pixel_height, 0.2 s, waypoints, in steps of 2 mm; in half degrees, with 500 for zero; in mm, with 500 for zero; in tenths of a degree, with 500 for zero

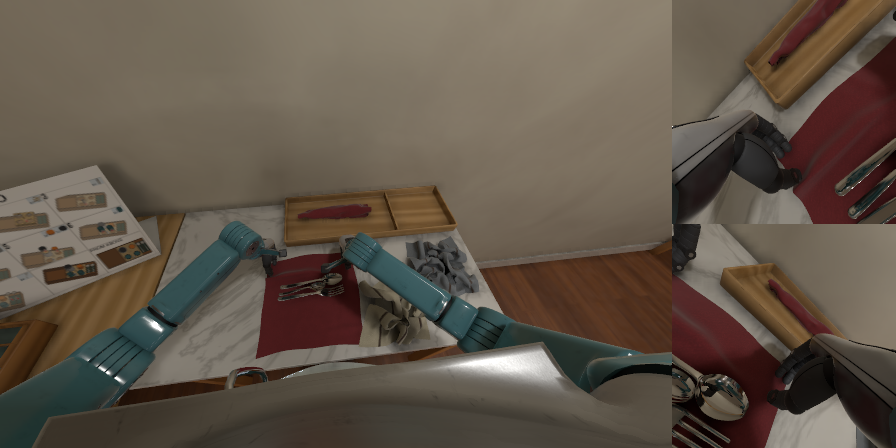R 33 631 338, 1 100 -8, -11 8 99, 21, tips 15 29 124, 21 65 126, 4 65 125. L -201 633 318, 4 95 -30, 11 -30 -95, 27, tips 15 -26 124, 21 -68 125, 4 -69 125. Base. Camera 1493, 0 79 61, 100 0 0

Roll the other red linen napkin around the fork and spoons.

R346260431500500500504t500497500i500502500m500503500 L270266430496500500510t500503501i500491501m500494501 B500500500
